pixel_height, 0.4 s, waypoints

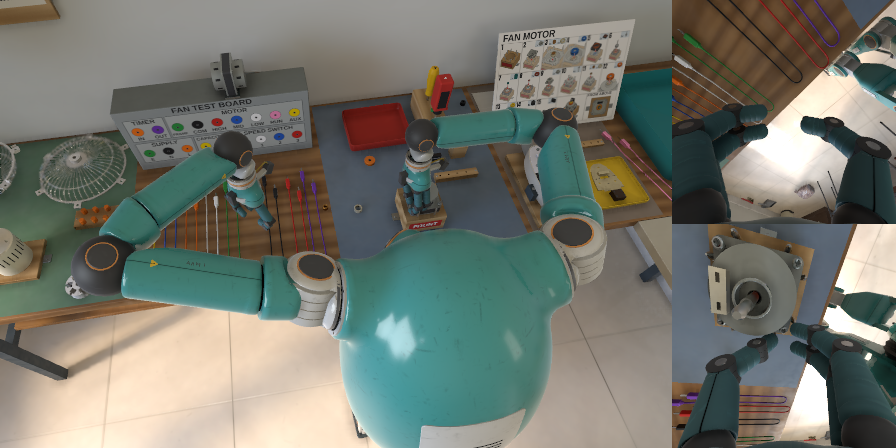R 193 956 646, 5 99 -10, 40 -11 -91, 13, tips 0 -15 146, 12 15 147, -12 14 147. L -197 866 547, 1 100 -1, 76 -1 -65, 32, tips 0 25 130, 12 -24 131, -12 -24 131. Base. Camera 1068, -1 85 52, 100 1 0

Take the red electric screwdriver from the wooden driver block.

R413196141500500500501t500500500i500499500m500500500 L254217202500500500501t500500500i500500500m500500500 B500500500
